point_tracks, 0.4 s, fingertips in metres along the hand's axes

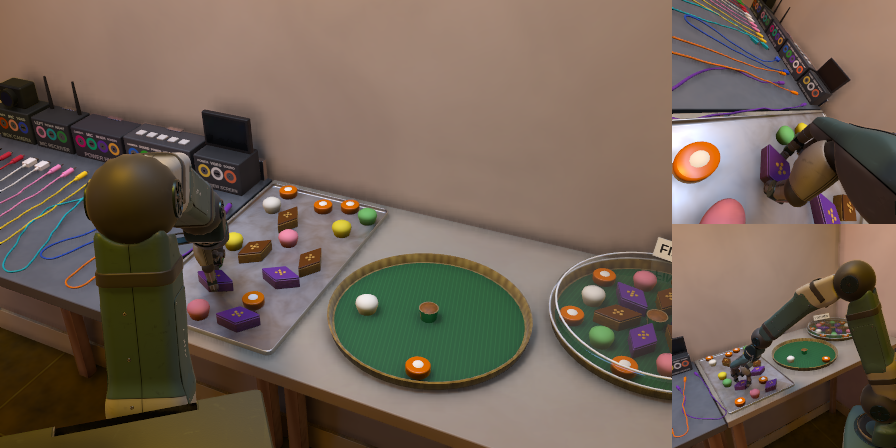R -217 93 1381, 7 84 54, -6 -53 84, 20, tips 15 22 124, 16 71 126, 7 43 69. Base. Camera 849, -3 -84 -54
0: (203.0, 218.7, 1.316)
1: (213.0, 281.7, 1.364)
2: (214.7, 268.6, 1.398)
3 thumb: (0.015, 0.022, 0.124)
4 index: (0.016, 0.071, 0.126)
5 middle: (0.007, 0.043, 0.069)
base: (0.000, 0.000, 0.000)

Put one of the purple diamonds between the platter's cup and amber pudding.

0: (214.8, 203.9, 1.287)
1: (224.6, 266.3, 1.341)
2: (226.2, 258.2, 1.361)
3 thumb: (0.016, 0.027, 0.123)
4 index: (0.016, 0.066, 0.125)
